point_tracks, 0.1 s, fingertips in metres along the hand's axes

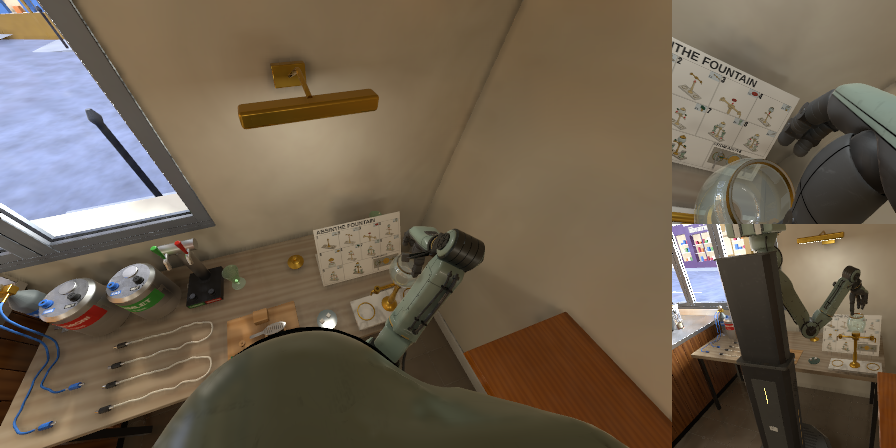R 243 105 718, 0 64 77, 5 -77 64, 94, tips 19 -1 149, 31 113 150, 8 113 150, -13 48 79. Base. Head -18 50. Camera 1042, 0 -64 -77
0: (422.0, 233.0, 0.626)
1: (413.9, 271.9, 0.682)
2: (408.1, 241.1, 0.755)
3 thumb: (0.019, -0.001, 0.149)
4 index: (0.031, 0.113, 0.150)
5 middle: (0.008, 0.113, 0.150)
6 ring: (-0.013, 0.048, 0.079)
base: (0.000, 0.000, 0.000)
head: (-0.316, 0.872)

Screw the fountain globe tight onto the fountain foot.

0: (422.0, 233.2, 0.626)
1: (413.9, 272.1, 0.682)
2: (408.0, 241.3, 0.755)
6 ring: (-0.014, 0.049, 0.079)
head: (-0.317, 0.874)
